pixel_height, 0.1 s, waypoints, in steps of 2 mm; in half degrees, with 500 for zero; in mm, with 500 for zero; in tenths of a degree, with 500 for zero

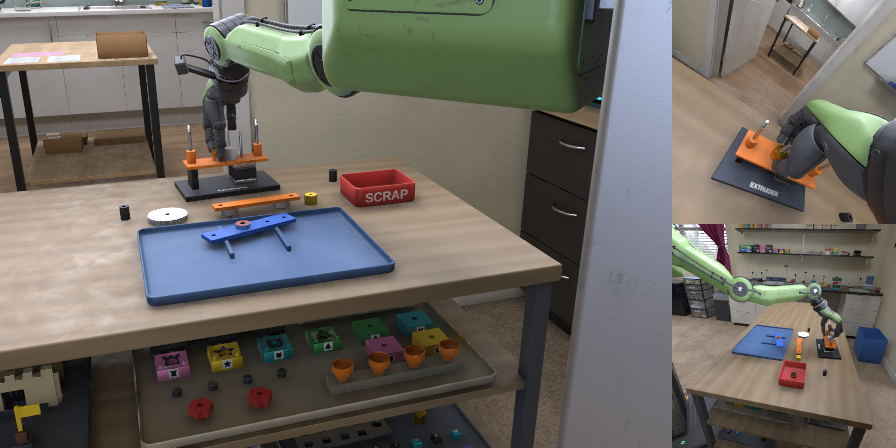R -210 307 1190, -2 100 0, -31 -1 95, 28, tips 15 25 124, 23 68 126, 7 68 125, -10 40 66. Base. Camera 1245, 0 36 93, 100 1 0

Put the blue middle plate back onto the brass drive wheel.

R216135479500500500501t499500500i500499500m500500500r500500500 B500500500
